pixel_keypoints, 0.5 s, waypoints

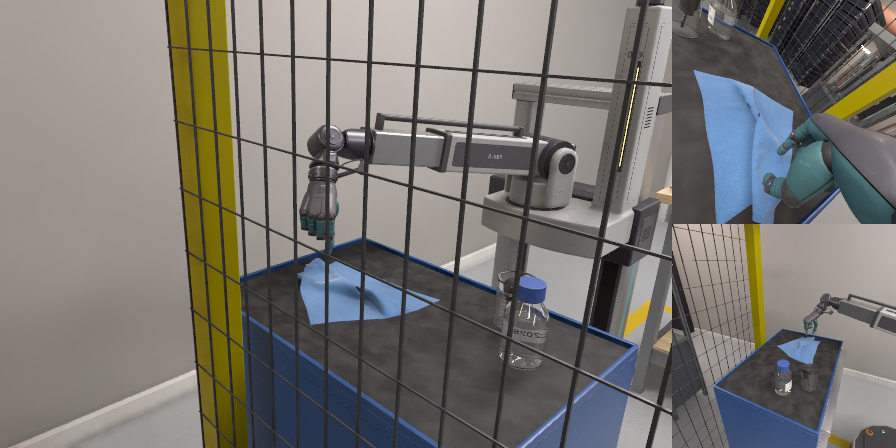R -20 45 1199, -1 94 35, -9 35 -93, 11, tips 22 24 122, 21 70 123, 6 30 87, -8 26 68, -19 29 65. Camera 519, 1 -94 -34

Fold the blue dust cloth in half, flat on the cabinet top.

R477490323482577328475585333t500501500i500500500m500499500r499500500l502500499
